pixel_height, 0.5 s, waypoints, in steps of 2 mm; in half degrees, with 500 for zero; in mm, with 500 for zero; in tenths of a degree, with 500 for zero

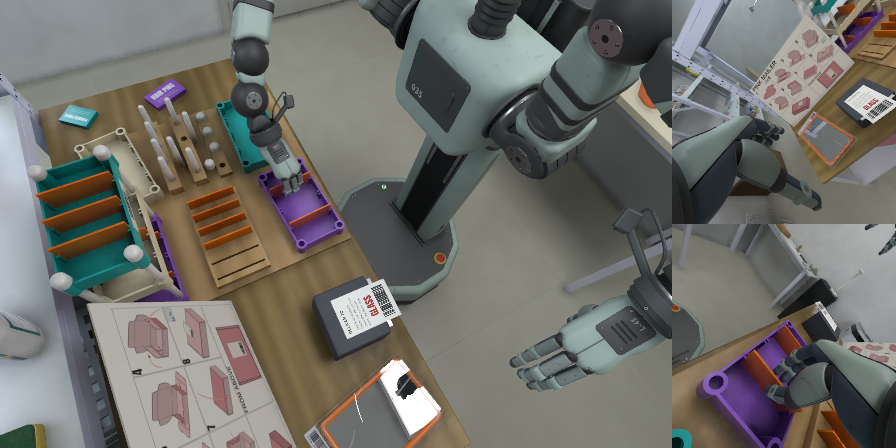R -45 723 456, 4 100 1, 60 -2 -80, 15, tips 13 25 105, 18 53 105, 4 53 105, -10 53 102. L 299 458 71, 0 100 0, 84 0 54, 81, tips 13 10 103, 18 -89 104, 3 -89 105, -11 -90 102. Base. Camera 1576, 7 90 44, 100 -8 0

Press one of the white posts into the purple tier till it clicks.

R270161446500503501508t500496500i500504500m500505500r500505500 L547342559 B500500500
